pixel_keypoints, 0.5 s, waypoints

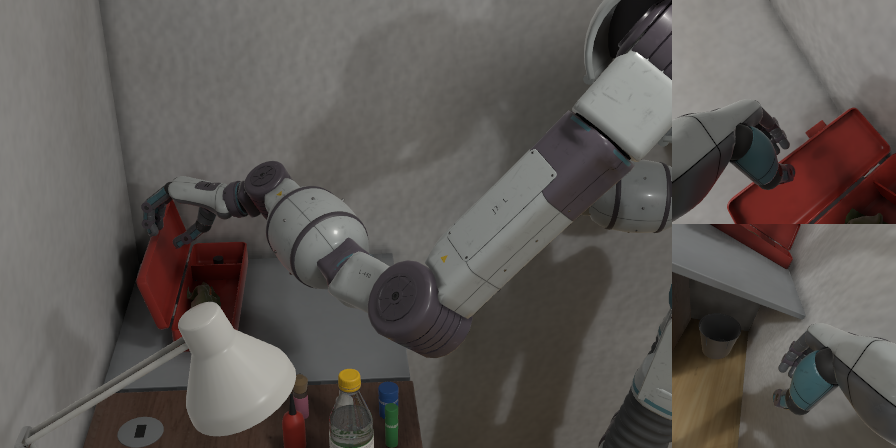R 309 118 2025, 4 88 47, -91 -17 39, 32, tips 21 32 153, 30 84 155, 6 84 154. L -315 15 1830, -53 67 52, 81 58 7, 28, tips 22 -34 153, 30 -83 155, 6 -82 154. Base. Camera 1043, -4 -88 -47

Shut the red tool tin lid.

R648508500660587499633579501t500499500i500501500m500500500 L355470508336543508318523508t500500500i500500500m500500500 B500500500
